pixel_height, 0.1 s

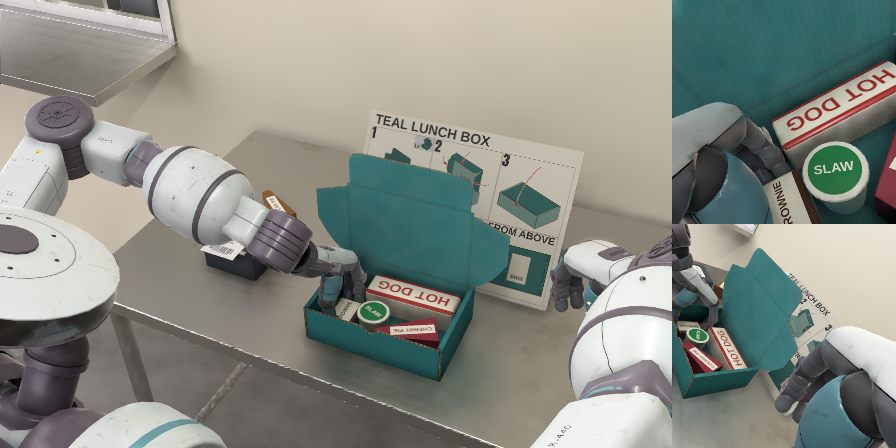R 296 760 765, -4 98 17, -23 -17 96, 40, tips 22 28 153, 30 88 155, 6 88 155. L -33 991 1037, 10 99 -11, -45 -5 -89, 66, tips 21 -16 153, 30 -101 155, 6 -102 154. Base. Camera 1023, -3 61 79, 100 5 0

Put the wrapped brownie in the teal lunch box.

R577316263500500500501t500500500i500500500m500500501 L343309032500500500510t500507500i500497500m500498500 B500500500
